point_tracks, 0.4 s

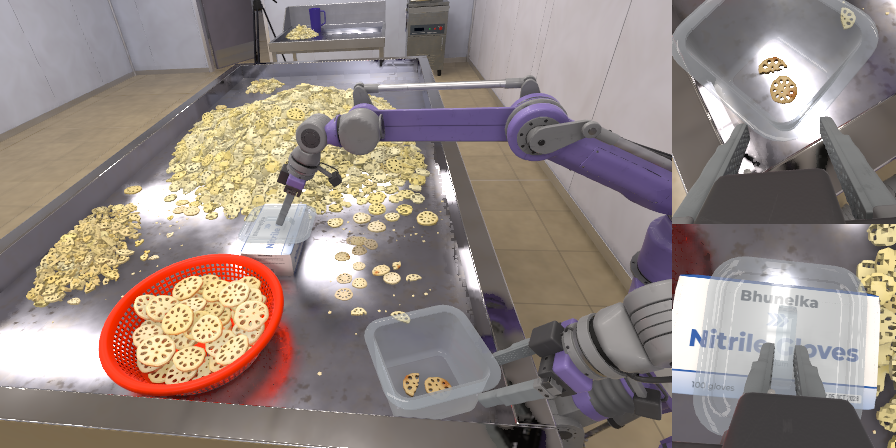R -133 -17 937, -38 73 57, 10 -58 81, 17. L 228 219 547, -43 52 74, 53 -52 67, 65. Camera 605, -6 -81 -58
0: (296.7, 177.1, 0.868)
1: (279.2, 220.5, 0.922)
2: (282.4, 211.9, 0.952)
10: (568.9, 354.5, 0.458)
11: (501.6, 354.2, 0.575)
12: (486.6, 401.1, 0.518)

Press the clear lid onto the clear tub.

0: (296.9, 169.6, 0.853)
1: (279.9, 212.1, 0.913)
2: (281.7, 207.5, 0.929)
10: (568.7, 354.3, 0.458)
11: (501.5, 354.1, 0.575)
12: (486.6, 401.0, 0.518)
